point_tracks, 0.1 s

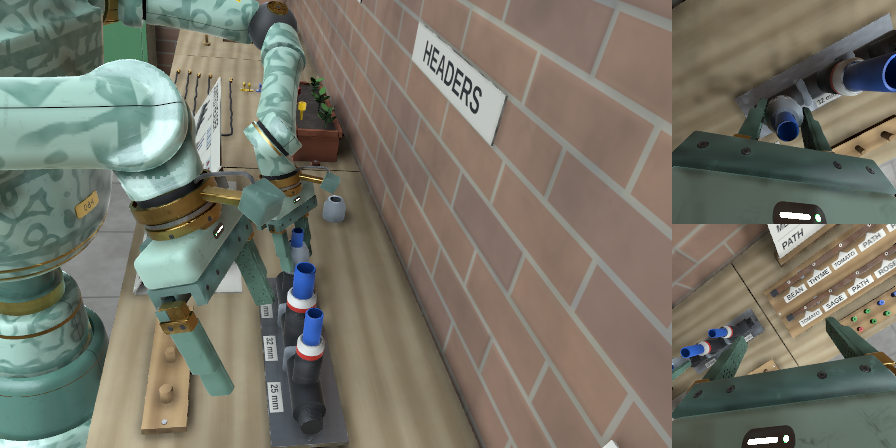R -86 100 507, 30 85 44, -19 50 -84, 110. L -68 56 941, 14 91 39, -51 41 -76, 46. Base. Camera 672, 12 -83 -54
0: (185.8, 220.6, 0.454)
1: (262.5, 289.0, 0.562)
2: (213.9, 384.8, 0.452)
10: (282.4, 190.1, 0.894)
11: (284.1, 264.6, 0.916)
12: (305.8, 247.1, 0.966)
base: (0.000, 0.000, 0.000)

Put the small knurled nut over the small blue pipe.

0: (186.7, 221.1, 0.455)
1: (263.1, 289.3, 0.562)
2: (214.8, 385.2, 0.452)
10: (282.3, 192.2, 0.896)
11: (285.6, 265.1, 0.922)
12: (303.9, 250.2, 0.964)
